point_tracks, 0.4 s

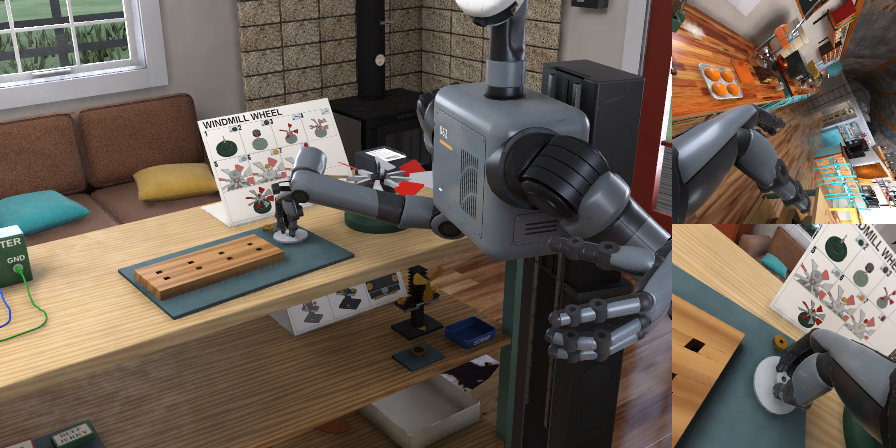R -119 14 1926, 3 93 37, -47 -31 83, 17, tips 16 32 123, 25 63 125, 6 66 124, -13 40 63. L 234 63 791, -97 -5 22, 19 -67 72, 96, tips 17 13 122, 29 -106 124, 6 -107 125, -18 -107 121. Base. Camera 772, -3 -93 -38
0: (285.5, 183.7, 1.882)
1: (291.1, 230.9, 1.911)
2: (285.1, 226.2, 1.941)
3: (0.016, 0.032, 0.123)
4: (0.025, 0.063, 0.125)
5: (0.006, 0.066, 0.124)
6: (-0.013, 0.040, 0.063)
10: (684.2, 291.0, 0.765)
11: (559.2, 244.9, 0.833)
12: (561.2, 325.8, 0.749)
13: (0.017, 0.013, 0.122)
14: (0.029, -0.106, 0.124)
15: (0.006, -0.107, 0.125)
16: (-0.018, -0.107, 0.121)
base: (0.000, 0.000, 0.000)

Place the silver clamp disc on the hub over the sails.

0: (292.6, 154.0, 1.858)
1: (295.1, 201.0, 1.898)
2: (291.5, 198.1, 1.915)
3: (0.018, 0.043, 0.120)
4: (0.025, 0.057, 0.123)
5: (0.006, 0.062, 0.122)
6: (-0.013, 0.041, 0.059)
10: (684.6, 291.2, 0.765)
11: (559.5, 245.0, 0.833)
12: (561.6, 326.0, 0.749)
